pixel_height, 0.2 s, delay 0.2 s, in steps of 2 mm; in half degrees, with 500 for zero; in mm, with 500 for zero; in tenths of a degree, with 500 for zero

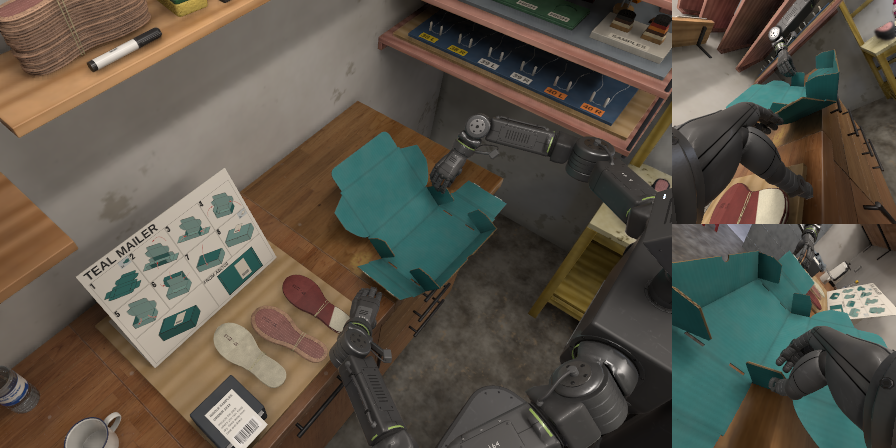R 332 1081 973, -5 100 5, -71 0 -70, 17, tips 13 24 104, 18 54 105, 3 53 105, -10 51 103, -23 54 92. L 101 1100 569, 16 91 38, -25 41 -88, 81, tips 13 11 103, 17 -89 104, 3 -89 105, -10 -90 102, -24 -88 86. Base. Camera 2082, 1 79 61, 100 -1 0

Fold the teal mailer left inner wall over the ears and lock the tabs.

R444188496500500500487t500505500i500492500m500492500r500490500l500492500 L378308487503500499500t500500500i500500500m500500500l500500500 B500500500
